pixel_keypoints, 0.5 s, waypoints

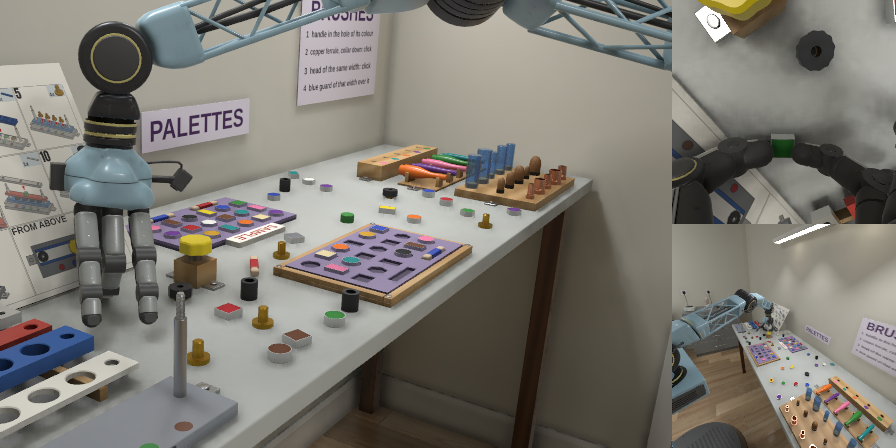R -287 78 940, -11 97 19, 44 22 -87, 16, tips 0 -22 158, 30 115 164, 0 17 160, -30 115 165. Camera 375, 6 -96 -29

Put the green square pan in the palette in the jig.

R325370498316510499316520501t500501499i500500500m500498499r500500500
